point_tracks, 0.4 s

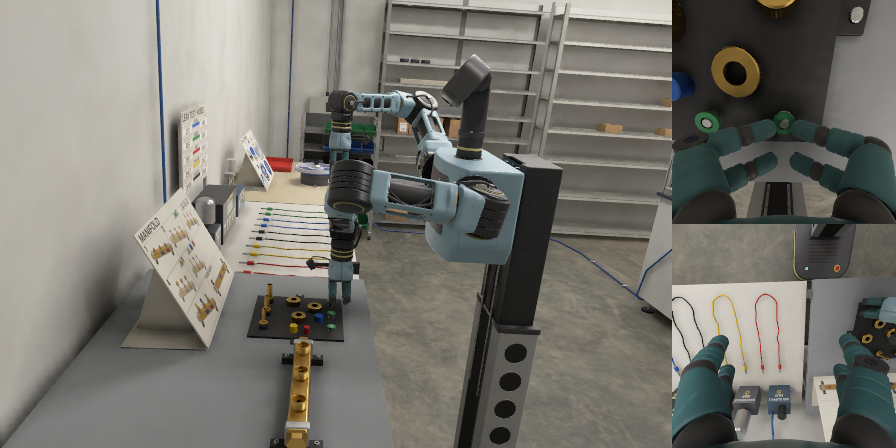R 6 -150 1607, -6 95 30, 0 30 -95, 112, tips 19 -66 131, 19 66 131, -19 66 131, -19 -66 131. L 5 216 1410, -7 95 30, -3 -30 95, 12, tips 19 14 109, 19 -14 109, -19 -14 109, -19 13 109. Base. Camera 639, 7 -95 -30
0: (339.5, 134.9, 1.571)
1: (336.8, 169.8, 1.670)
2: (337.0, 178.8, 1.544)
3: (0.019, -0.066, 0.131)
4: (0.019, 0.066, 0.131)
5: (-0.019, 0.066, 0.131)
6: (-0.019, -0.066, 0.131)
10: (340.1, 261.8, 1.374)
11: (336.7, 300.6, 1.425)
12: (337.1, 305.9, 1.395)
13: (0.019, 0.014, 0.109)
14: (0.019, -0.014, 0.109)
15: (-0.019, -0.014, 0.109)
16: (-0.019, 0.013, 0.109)
base: (0.000, 0.000, 0.000)

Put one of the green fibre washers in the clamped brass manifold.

0: (339.4, 134.9, 1.571)
1: (336.7, 169.8, 1.670)
2: (336.9, 178.8, 1.544)
10: (340.1, 262.1, 1.374)
11: (336.7, 300.8, 1.425)
12: (337.1, 306.2, 1.395)
14: (0.019, -0.015, 0.109)
15: (-0.019, -0.006, 0.109)
16: (-0.019, 0.005, 0.109)
